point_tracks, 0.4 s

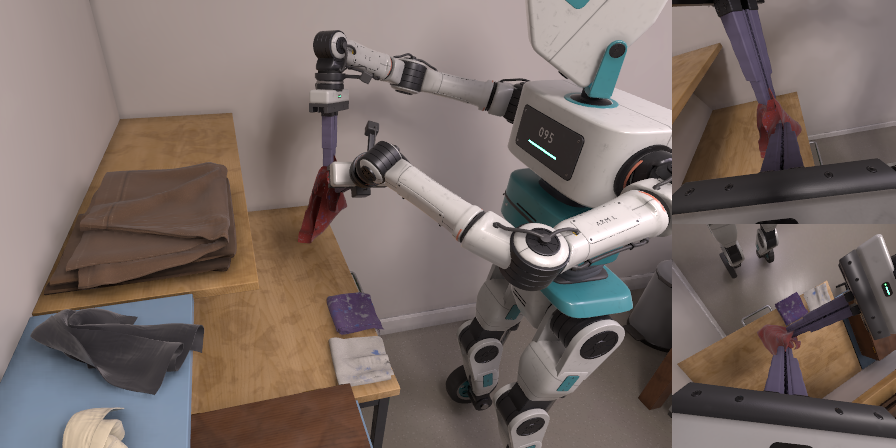R -17 -153 1045, -2 94 34, -38 31 -87, 2. L 12 -89 1035, -27 9 96, 96 -3 28, 2. Base. Camera 1575, 3 -83 -55
0: (328.8, 108.9, 1.004)
1: (330.0, 159.2, 1.055)
2: (326.4, 160.8, 1.035)
10: (355.8, 176.1, 0.920)
11: (344.2, 185.8, 1.038)
12: (335.4, 185.9, 1.032)
base: (0.000, 0.000, 0.000)

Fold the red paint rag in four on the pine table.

0: (328.7, 109.0, 1.009)
1: (332.2, 159.0, 1.058)
2: (327.6, 160.5, 1.043)
10: (354.5, 172.9, 0.919)
11: (342.7, 187.0, 1.036)
12: (333.1, 186.9, 1.029)
